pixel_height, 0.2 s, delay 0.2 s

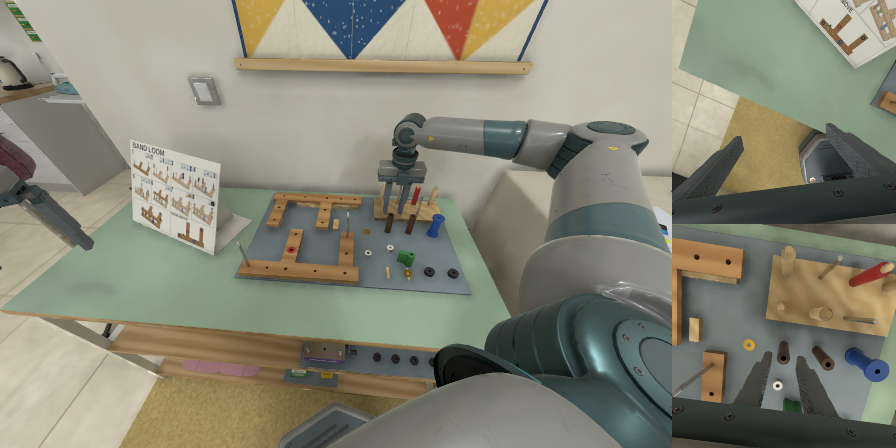R 190 478 578, 0 100 0, 100 0 -8, 38. L -568 340 271, 0 100 0, 88 0 47, 128. Base. Head -28 43. Camera 592, 0 69 73, 100 0 0

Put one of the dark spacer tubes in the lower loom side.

R389218071499500500500 L039254252500500500500 B500500500
